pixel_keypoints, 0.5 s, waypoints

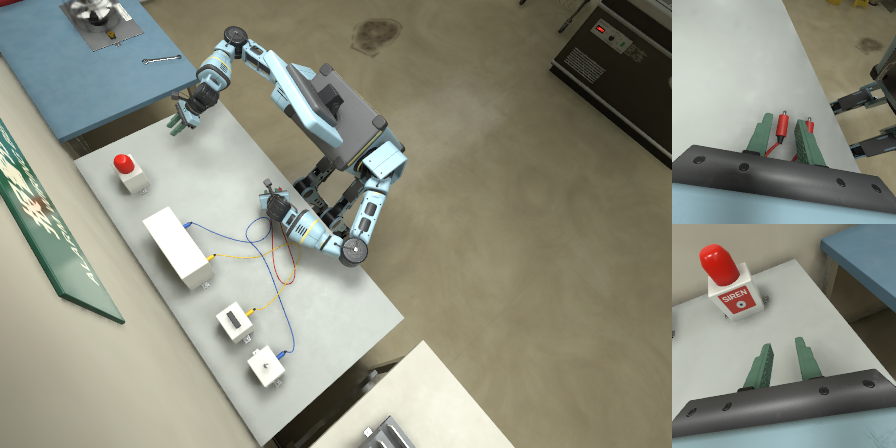R -656 -380 1478, -78 55 31, -46 -83 31, 32. L -265 -130 1514, -28 -38 88, 96 -18 23, 32. Base. Camera 2186, 13 -42 -90

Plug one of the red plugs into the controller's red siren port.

R356329500339365501334350501 L439466505441451505429454505 B500500500
